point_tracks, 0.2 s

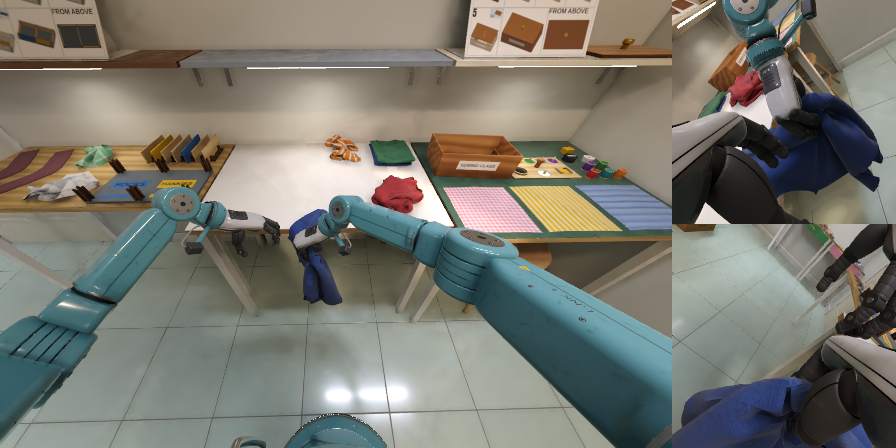R -77 104 669, 1 69 73, -100 -6 6, 0, tips -5 46 118, 19 35 119, 8 49 126. L -206 59 607, 6 67 74, -87 40 -30, 73, tips 15 -3 124, 21 -91 125, 4 -91 125. Base. Head -1 46. Camera 1339, 0 -70 -72
0: (305.0, 231.4, 0.582)
1: (312.5, 258.1, 0.669)
2: (305.9, 257.6, 0.670)
3: (-0.005, 0.046, 0.118)
4: (0.019, 0.035, 0.119)
5: (0.008, 0.049, 0.126)
10: (243.4, 213.7, 0.519)
11: (242.2, 252.3, 0.593)
12: (275.4, 237.8, 0.621)
13: (0.015, -0.003, 0.124)
14: (0.021, -0.091, 0.125)
15: (0.004, -0.091, 0.125)
base: (0.000, 0.000, 0.000)
head: (-0.017, 0.800)

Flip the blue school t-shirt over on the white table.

0: (304.0, 232.7, 0.578)
1: (311.5, 259.5, 0.665)
2: (304.9, 259.1, 0.666)
3: (0.018, 0.068, 0.110)
4: (0.018, 0.027, 0.114)
5: (0.005, 0.038, 0.119)
10: (243.8, 206.0, 0.536)
11: (243.6, 244.8, 0.610)
12: (275.1, 229.2, 0.640)
13: (0.015, -0.002, 0.125)
14: (0.021, -0.091, 0.126)
